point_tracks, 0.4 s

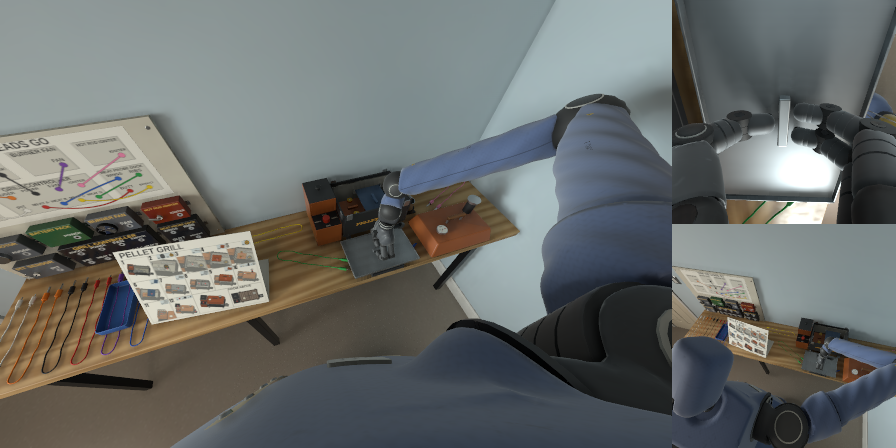R 190 113 994, 0 62 79, 30 75 -59, 18, tips 0 -22 158, 15 19 160, -15 19 160. Base. Head -14 52. Camera 847, 0 -62 -79
0: (382.7, 232.8, 0.900)
1: (376.5, 245.3, 1.005)
2: (380.1, 252.4, 0.982)
3: (0.000, -0.022, 0.158)
4: (0.015, 0.019, 0.160)
5: (-0.015, 0.019, 0.160)
base: (0.000, 0.000, 0.000)
head: (-0.251, 0.901)

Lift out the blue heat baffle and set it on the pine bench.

0: (383.4, 231.1, 0.891)
1: (376.8, 243.4, 0.998)
2: (380.9, 251.4, 0.973)
3: (0.000, -0.024, 0.158)
4: (0.015, 0.022, 0.160)
5: (-0.015, 0.022, 0.160)
